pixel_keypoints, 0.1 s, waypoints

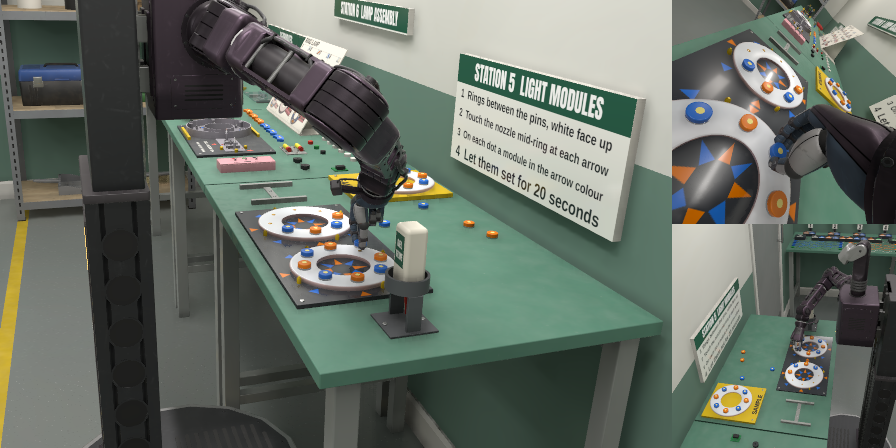R 45 30 1355, -3 94 34, -16 -34 93, 17, tips 13 23 104, 20 53 105, 5 53 105, -9 36 47, -18 35 42. Base. Camera 1303, 4 -94 -34

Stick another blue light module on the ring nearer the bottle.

R526436502524532507521524497t501513496i499493498m500493498r500500500l501499501 B500500500
